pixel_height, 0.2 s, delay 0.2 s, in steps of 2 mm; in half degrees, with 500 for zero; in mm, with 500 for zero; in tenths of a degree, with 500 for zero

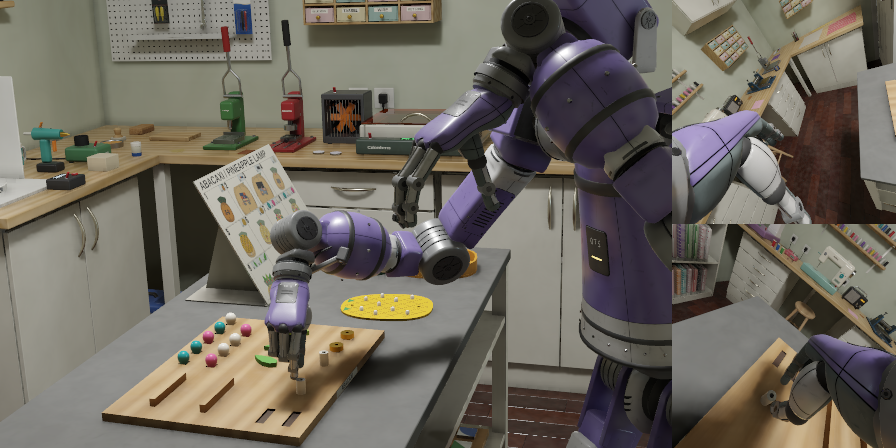R -91 646 1519, -1 100 0, -18 0 -98, 15, tips 15 26 124, 15 68 125, 6 43 74, -10 40 66. L 117 288 1125, 0 100 0, 93 0 37, 96, tips 15 12 123, 21 -106 124, 4 -106 125, -13 -107 122. Base. Camera 1569, -1 26 97, 100 4 0

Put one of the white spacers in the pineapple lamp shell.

R299379449501501499501t500500500i500500500m500500500r500500500 L446206641 B500500500
